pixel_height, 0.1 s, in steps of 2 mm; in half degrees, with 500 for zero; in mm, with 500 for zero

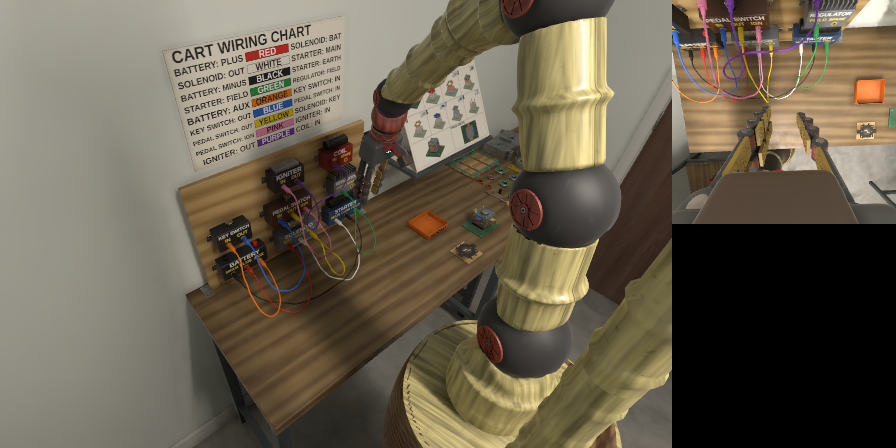R 90 597 826, -12 98 16, 77 -1 63, 40. Camera 1833, 1 65 76, 100 -1 0

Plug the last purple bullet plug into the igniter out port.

done
